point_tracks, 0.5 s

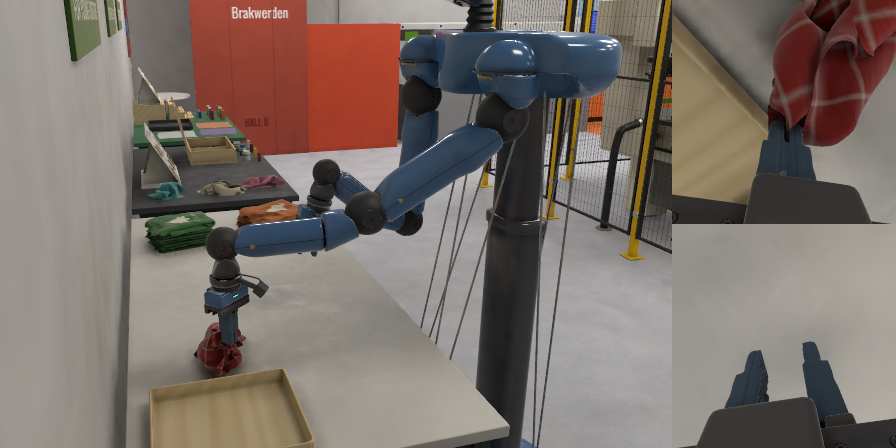R -81 72 1748, -25 94 23, -93 -16 -34, 32. L -240 255 1420, 1 95 31, 54 -26 80, 2. Base. Camera 800, 0 -95 -31
0: (316.3, 208.1, 1.720)
1: (314.7, 250.4, 1.757)
2: (297.0, 247.7, 1.739)
10: (225.3, 287.1, 1.383)
11: (231.8, 334.0, 1.429)
12: (225.2, 338.1, 1.411)
base: (0.000, 0.000, 0.000)

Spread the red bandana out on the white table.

0: (316.2, 206.8, 1.719)
1: (314.7, 249.2, 1.756)
2: (297.0, 246.4, 1.738)
10: (225.0, 285.5, 1.382)
11: (231.5, 332.5, 1.428)
12: (225.1, 336.4, 1.410)
